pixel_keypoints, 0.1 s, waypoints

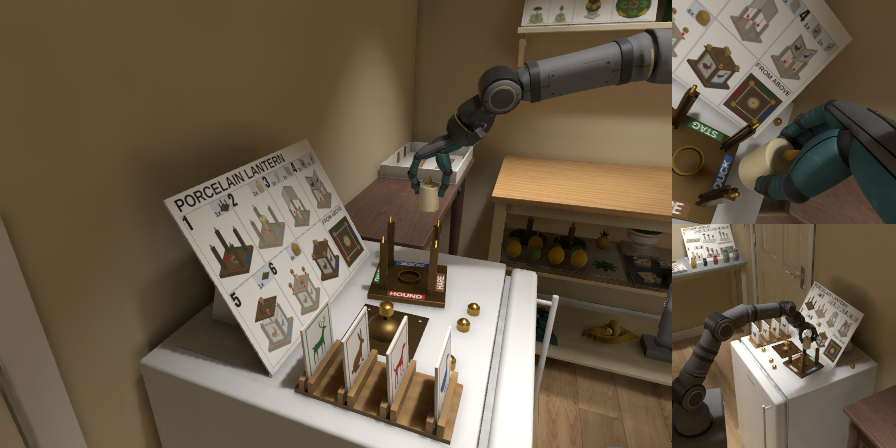R 181 -67 817, 3 92 40, -84 -20 51, 32, tips 13 15 105, 18 60 105, 3 59 105. Base. Camera 459, -3 -92 -40

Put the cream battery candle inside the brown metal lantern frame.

R578408490584499498566496482t501514497i500490498m500496499
